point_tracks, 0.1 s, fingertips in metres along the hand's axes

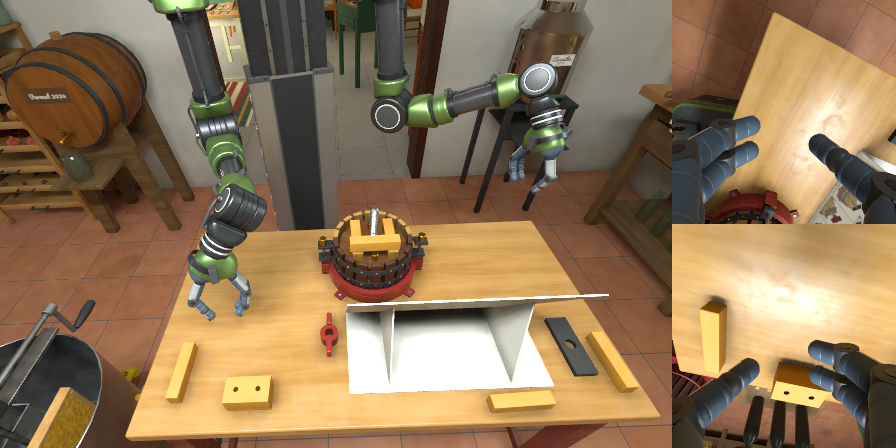R -236 182 709, 4 88 46, 94 -19 29, 39, tips 0 -29 145, 12 28 146, -12 28 147. L 483 -109 847, 4 73 68, 36 63 -69, 40, tips 0 29 146, 12 -27 147, -12 -28 147. Base. Camera 730, -3 -73 -68
0: (211.8, 261.8, 0.653)
1: (209.1, 312.7, 0.700)
2: (238.0, 305.3, 0.717)
3 thumb: (0.000, -0.029, 0.145)
4 index: (0.012, 0.028, 0.146)
5 middle: (-0.012, 0.028, 0.147)
10: (544.3, 137.1, 0.765)
11: (534.9, 186.5, 0.827)
12: (517.2, 173.7, 0.868)
13 thumb: (0.000, 0.029, 0.146)
14 index: (0.012, -0.027, 0.147)
15 middle: (-0.012, -0.028, 0.147)
base: (0.000, 0.000, 0.000)

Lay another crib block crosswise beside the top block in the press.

0: (183.8, 283.3, 0.659)
1: (182.9, 331.0, 0.710)
2: (211.5, 327.3, 0.716)
5 middle: (-0.012, 0.028, 0.146)
10: (544.3, 137.2, 0.765)
11: (535.0, 186.6, 0.827)
12: (517.2, 173.7, 0.868)
14 index: (0.012, -0.028, 0.147)
